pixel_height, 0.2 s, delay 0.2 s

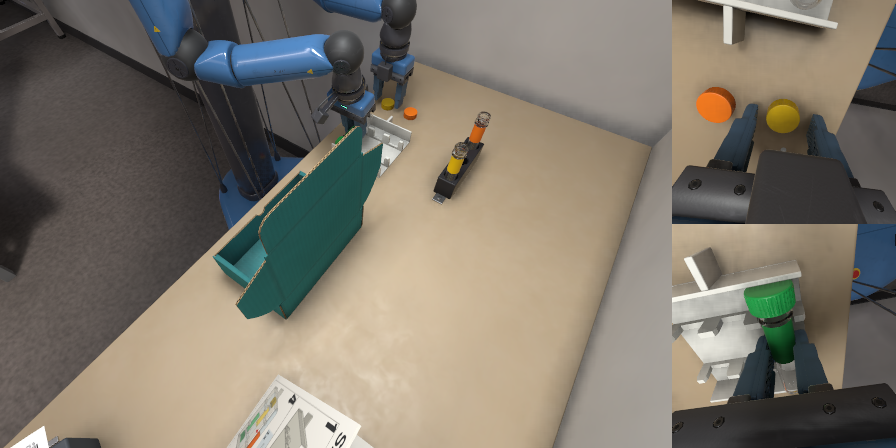R 31 577 645, 12 98 17, -81 0 59, 24. L 124 590 783, 0 100 0, -81 0 59, 54. Base. Camera 617, -2 84 54, 100 3 0

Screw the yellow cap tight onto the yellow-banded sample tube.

R354132030500500500486 L387100017500500500500 B500500500
